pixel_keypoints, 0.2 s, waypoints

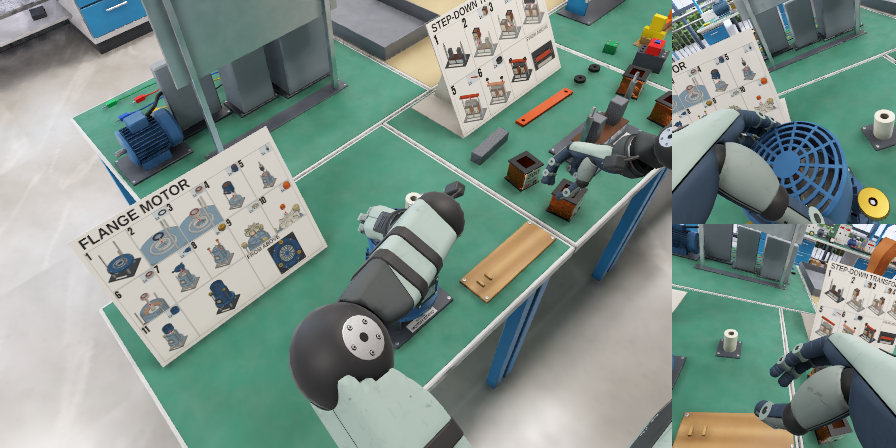R 373 -64 853, -40 66 63, -21 -74 64, 25, tips 13 20 104, 20 58 106, 6 58 105, -8 34 55. L 106 12 863, 36 28 89, 81 37 -45, 81, tips 13 15 101, 18 -94 101, 4 -94 104, -11 -91 102. Base. Camera 902, -10 -63 -77

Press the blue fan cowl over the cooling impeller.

R769361500725459498710428502t500499500i500500500m500500500r500500499 L541481505t496480503i499516504m501518502r502512502
